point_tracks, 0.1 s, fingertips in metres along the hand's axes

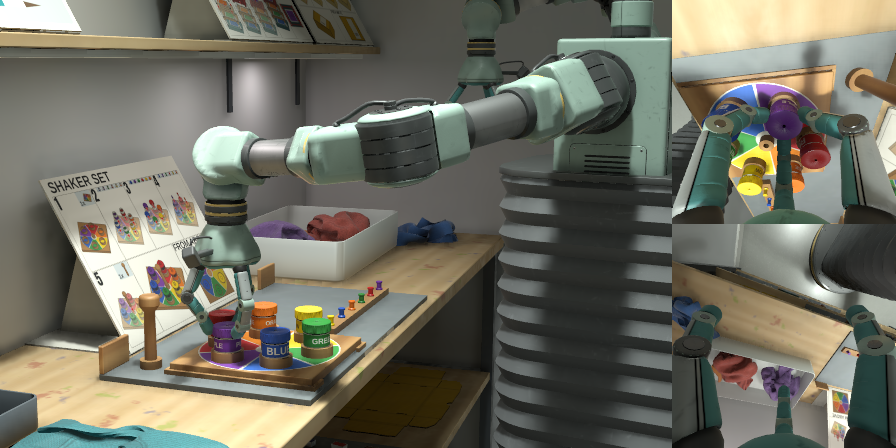R 303 -203 2087, 0 99 16, -50 14 -86, 142, tips 0 -82 147, 71 41 147, -71 41 147. L -154 145 1408, 0 99 16, -100 1 -8, 34, tips 0 26 146, 21 -14 145, -21 -12 145. Base. Camera 447, 0 -99 -16
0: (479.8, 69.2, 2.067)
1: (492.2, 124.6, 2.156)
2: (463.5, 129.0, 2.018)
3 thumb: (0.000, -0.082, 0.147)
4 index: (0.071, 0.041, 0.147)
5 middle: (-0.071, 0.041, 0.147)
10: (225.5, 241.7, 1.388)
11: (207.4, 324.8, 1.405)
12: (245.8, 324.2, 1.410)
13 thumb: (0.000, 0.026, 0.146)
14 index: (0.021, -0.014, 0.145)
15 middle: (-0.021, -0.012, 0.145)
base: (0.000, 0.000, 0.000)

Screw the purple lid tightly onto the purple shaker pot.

0: (479.5, 69.3, 2.068)
1: (492.1, 124.7, 2.157)
2: (463.3, 129.1, 2.018)
10: (226.4, 248.3, 1.391)
11: (217.1, 329.0, 1.420)
12: (239.3, 332.8, 1.400)
13 thumb: (0.000, 0.001, 0.134)
14 index: (-0.007, 0.004, 0.127)
15 middle: (0.009, 0.005, 0.127)
